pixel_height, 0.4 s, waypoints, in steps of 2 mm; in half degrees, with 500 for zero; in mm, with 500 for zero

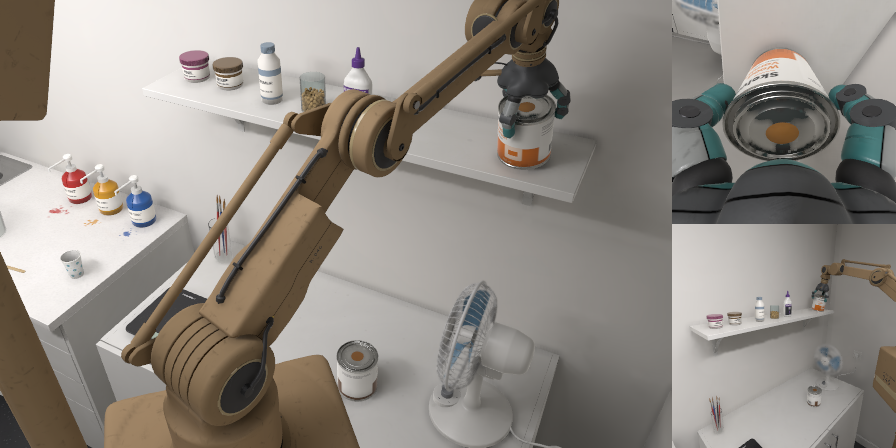R 364 543 1097, 17 97 18, 66 -25 71, 101, tips 0 -63 119, 52 30 120, -53 30 120. Camera 1328, -1 60 80, 100 2 0

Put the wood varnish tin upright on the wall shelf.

R528112387504500497487t500506501i495499500m505495500
